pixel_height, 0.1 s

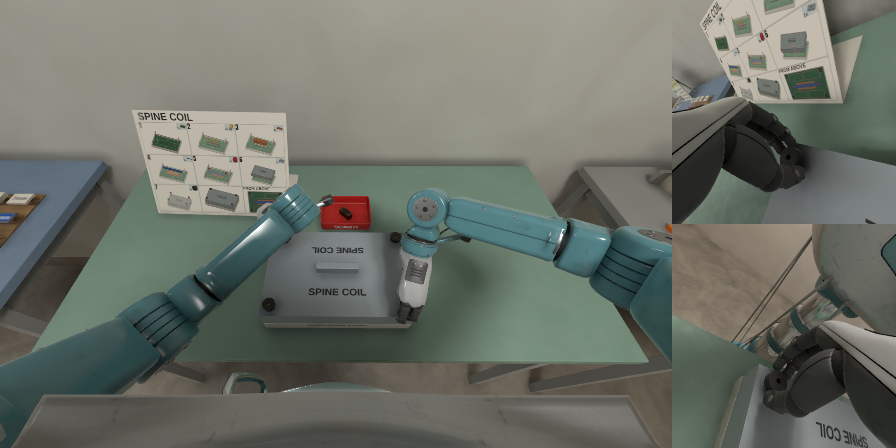R 150 562 206, 0 100 0, -30 0 -95, 26, tips 15 26 124, 24 68 125, 6 67 125. L -143 562 384, 0 100 0, 77 0 -63, 25, tips 15 -27 125, 24 -66 126, 7 -68 125. Base. Head 0 53. Camera 667, 0 80 60, 100 0 0

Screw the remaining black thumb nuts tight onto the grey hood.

R405303105500503500497t500499500i500497500m500495500 L278234104500503500492t500498500i499504500m500505501 B500500500
